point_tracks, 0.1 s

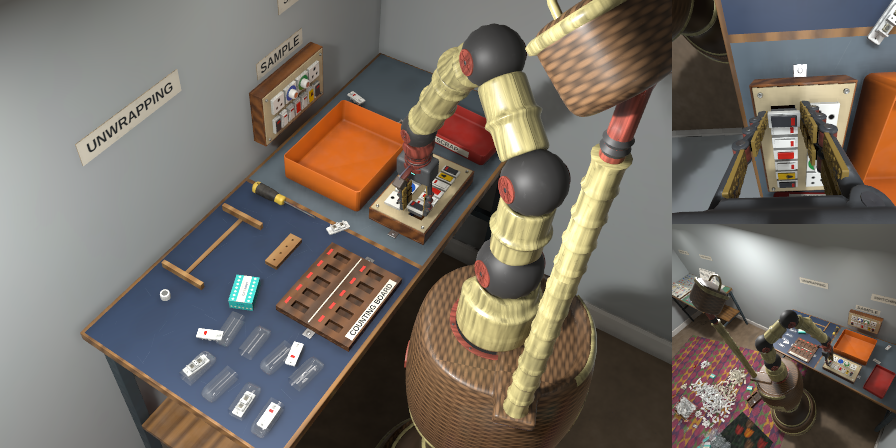R 205 -51 1892, 6 59 81, -83 -42 37, 47. Base. Camera 1474, 0 -66 -75
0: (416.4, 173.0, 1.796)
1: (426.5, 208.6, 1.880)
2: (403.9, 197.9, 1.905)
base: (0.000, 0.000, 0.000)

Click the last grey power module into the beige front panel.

0: (414.6, 176.9, 1.796)
1: (425.1, 209.8, 1.885)
2: (405.6, 200.7, 1.907)
